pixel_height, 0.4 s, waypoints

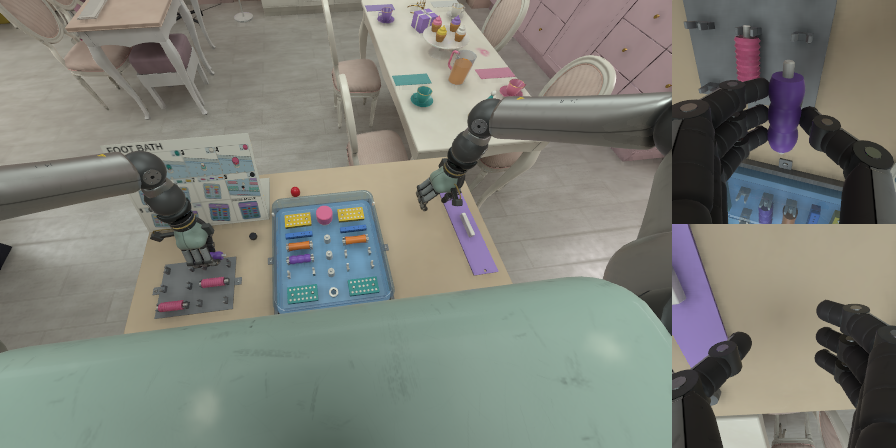R 317 663 435, 0 100 0, -99 0 -12, 53, tips 0 -36 145, 23 34 147, 0 34 147, -23 34 147. L -374 686 256, 3 98 -21, -12 22 97, 22, tips 0 21 145, 23 -19 146, 0 -19 146, -23 -19 147. Base. Camera 782, 0 88 47, 100 0 0

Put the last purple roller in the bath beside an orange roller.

R433199119500500500499t500500500i500500500m500500500r500500500 L242247135512500502485t500489496i500505499m500505498r500507498 B500500500
